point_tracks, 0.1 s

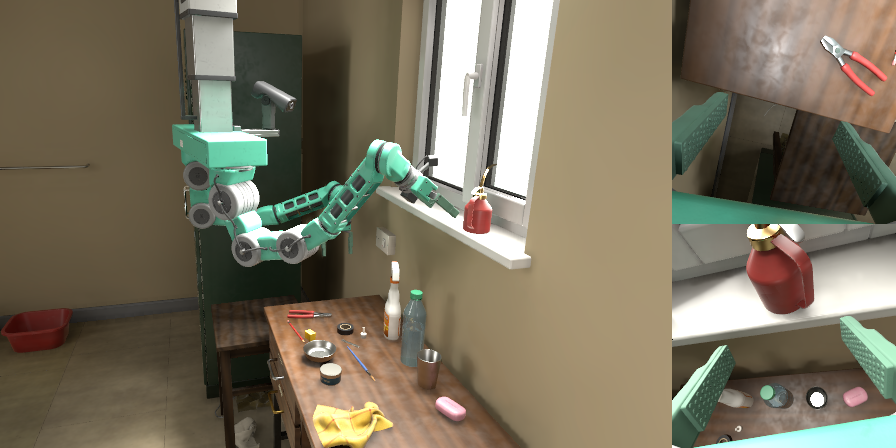R 295 -46 1340, 72 51 48, 40 27 -88, 104. L 5 115 1965, 3 100 7, -95 6 -31, 104. Base. Camera 875, 3 -96 -28
0: (413.1, 183.0, 1.283)
1: (427.9, 201.5, 1.394)
2: (454.0, 212.0, 1.285)
10: (335.3, 221.8, 1.956)
11: (321.9, 252.1, 1.946)
12: (350.4, 249.8, 1.985)
base: (0.000, 0.000, 0.000)

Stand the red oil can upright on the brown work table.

0: (414.9, 183.4, 1.285)
1: (429.7, 201.8, 1.396)
2: (455.9, 212.2, 1.287)
10: (335.3, 221.8, 1.956)
11: (321.9, 252.0, 1.946)
12: (350.4, 249.8, 1.985)
